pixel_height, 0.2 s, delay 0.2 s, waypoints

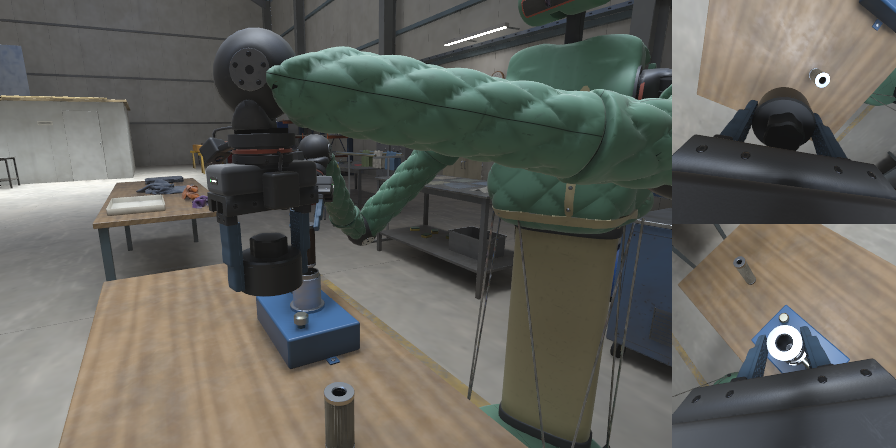R -75 201 866, -10 76 -64, -99 0 16, 45. L -78 149 416, 0 100 0, 77 0 64, 71. Camera 476, 0 23 97, 100 2 0

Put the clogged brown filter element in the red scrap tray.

R301223273499500501490 L269268328500500500490
